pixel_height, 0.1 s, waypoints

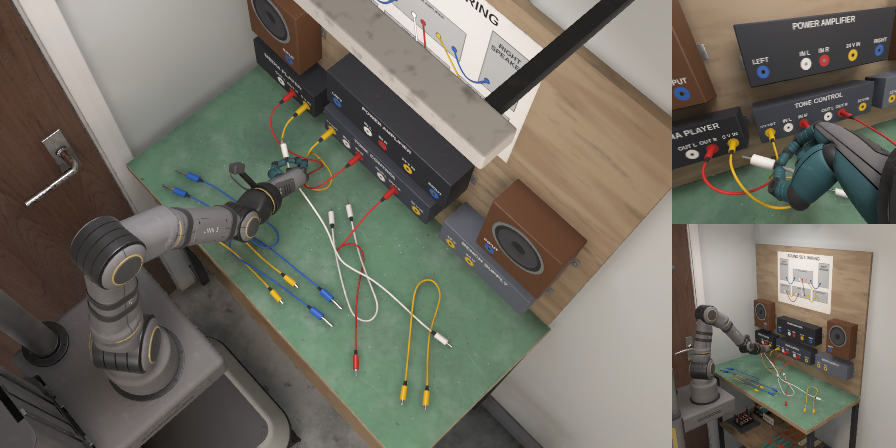R -94 1453 745, -10 57 81, 99 -1 13, 0, tips 14 28 91, 16 42 92, 5 38 53. Base. Camera 1593, 0 92 39, 100 0 0

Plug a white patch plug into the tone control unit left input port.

R287147160500530508500t503517490i504484487m500500500 B500500500
